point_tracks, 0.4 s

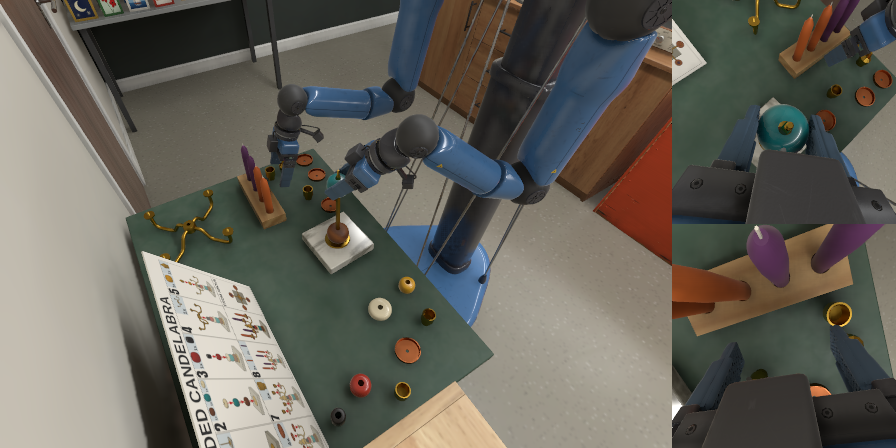R -163 -153 1030, -25 69 69, -36 -72 59, 94. L 2 -89 790, -64 30 71, 33 -73 60, 51. Base. Camera 1519, 0 -64 -77
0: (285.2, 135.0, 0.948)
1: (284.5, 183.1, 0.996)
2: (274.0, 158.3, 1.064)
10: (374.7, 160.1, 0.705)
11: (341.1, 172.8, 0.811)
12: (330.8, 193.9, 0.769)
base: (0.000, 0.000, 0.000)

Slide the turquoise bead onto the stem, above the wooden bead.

0: (285.2, 135.1, 0.948)
1: (284.4, 183.2, 0.997)
2: (274.0, 158.3, 1.064)
10: (371.2, 189.4, 0.768)
11: (339.9, 198.7, 0.872)
12: (331.5, 217.2, 0.834)
